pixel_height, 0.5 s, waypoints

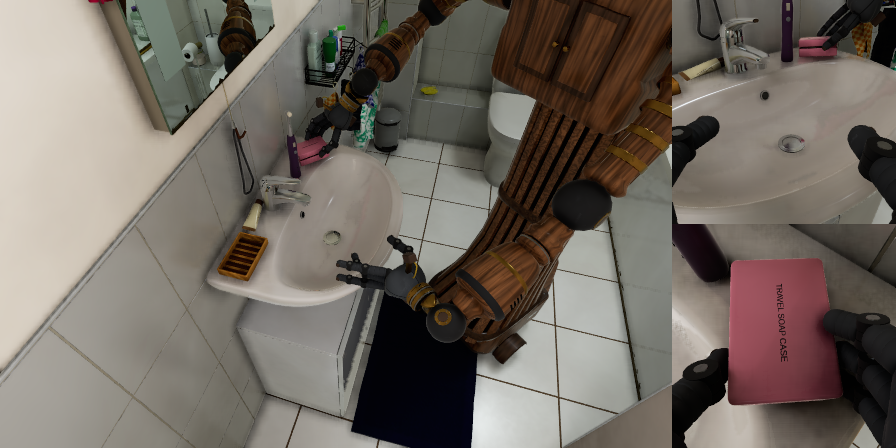R -77 780 1012, -62 74 -26, -39 -1 92, 61, tips 0 -41 145, 23 33 146, 0 38 147, -23 38 146. L 71 744 569, -54 7 84, 84 8 54, 86, tips 0 53 145, 23 -103 129, 0 -51 147, -23 -103 129. Camera 818, -2 75 66, 100 3 0

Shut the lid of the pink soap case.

R317144035500500500485t500516498i500497500m500488498r500491499 L373249074500500500501t500501500i500500500m500500500r500500500
